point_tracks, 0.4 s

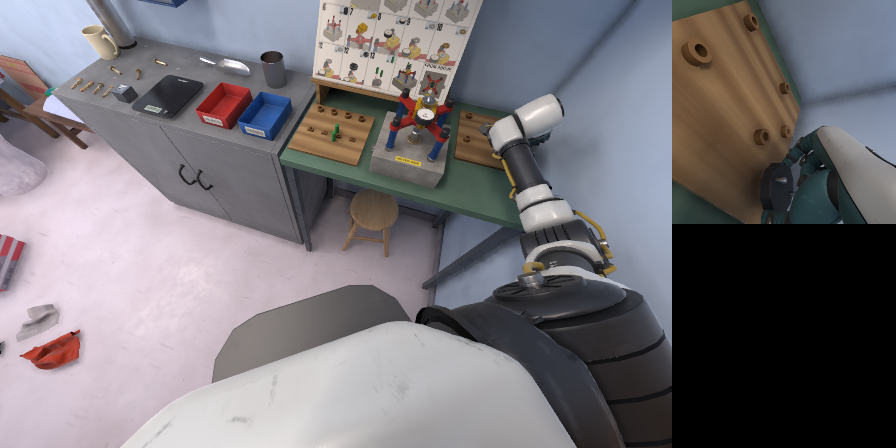R 562 -209 709, 44 58 68, 39 -81 43, 31, tips 15 14 124, 15 78 125, 6 43 67, -10 41 59, -21 40 54. Base. Camera 1384, 2 -46 -89
0: (527.2, 117.8, 0.627)
1: (522.3, 159.2, 0.698)
2: (523.1, 147.5, 0.720)
3: (0.015, 0.014, 0.124)
4: (0.015, 0.078, 0.125)
5: (0.006, 0.043, 0.067)
6: (-0.010, 0.041, 0.059)
7: (-0.021, 0.040, 0.054)
base: (0.000, 0.000, 0.000)

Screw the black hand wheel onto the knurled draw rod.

0: (531.9, 83.3, 0.555)
1: (526.9, 129.9, 0.632)
2: (525.7, 121.0, 0.648)
3: (0.016, 0.036, 0.120)
4: (0.017, 0.057, 0.121)
5: (0.006, 0.044, 0.063)
6: (-0.010, 0.042, 0.056)
7: (-0.021, 0.041, 0.052)
